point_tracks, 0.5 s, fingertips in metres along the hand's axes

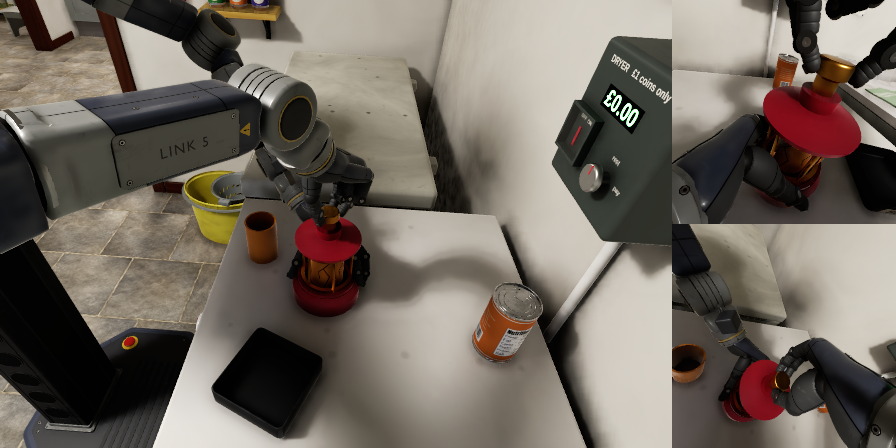R -10 -18 586, -5 75 66, 64 -48 60, 23, tips 15 28 124, 23 66 125, 6 66 125, -10 43 56, -22 42 51. L -16 90 688, -10 98 -15, -100 -10 3, 96, tips 15 13 123, 22 -105 124, 4 -109 124, -12 -107 121, -28 -102 103. Base. Camera 556, 5 -75 -66
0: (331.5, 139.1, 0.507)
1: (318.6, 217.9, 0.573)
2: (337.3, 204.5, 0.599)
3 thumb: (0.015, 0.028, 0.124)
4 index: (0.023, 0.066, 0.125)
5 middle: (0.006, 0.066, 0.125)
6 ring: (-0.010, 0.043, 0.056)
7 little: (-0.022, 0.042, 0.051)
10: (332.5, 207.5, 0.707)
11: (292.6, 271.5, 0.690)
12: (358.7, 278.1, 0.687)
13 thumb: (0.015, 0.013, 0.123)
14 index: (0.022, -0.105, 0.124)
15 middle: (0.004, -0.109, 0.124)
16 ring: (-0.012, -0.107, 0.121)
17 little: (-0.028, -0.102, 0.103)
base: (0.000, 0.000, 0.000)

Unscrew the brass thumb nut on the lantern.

0: (332.0, 139.9, 0.508)
1: (329.9, 217.5, 0.578)
2: (327.8, 205.6, 0.598)
3 thumb: (0.015, 0.046, 0.119)
4 index: (0.022, 0.058, 0.123)
5 middle: (0.006, 0.060, 0.122)
10: (331.5, 208.6, 0.707)
11: (293.3, 272.7, 0.691)
12: (356.2, 279.0, 0.687)
13 thumb: (0.008, -0.021, 0.127)
14 index: (0.020, -0.087, 0.128)
15 middle: (0.006, -0.095, 0.126)
16 ring: (-0.010, -0.097, 0.123)
17 little: (-0.028, -0.102, 0.104)
